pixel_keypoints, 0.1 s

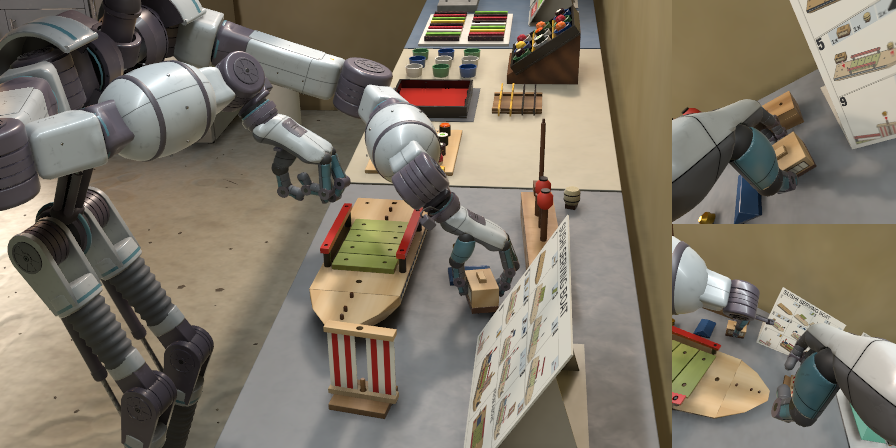R -43 -38 1678, 8 89 45, 91 12 -40, 16, tips 24 32 133, 26 84 135, 9 54 93. L 286 119 1846, 6 89 45, -100 7 0, 46, tips 21 -21 153, 34 -88 154, 9 -87 154. Base. Camera 1000, -6 -89 -45

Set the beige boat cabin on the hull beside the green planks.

R469372500t500500500i500500500m500500500 L645481493630565494657563493t502476495i499512497m499513496
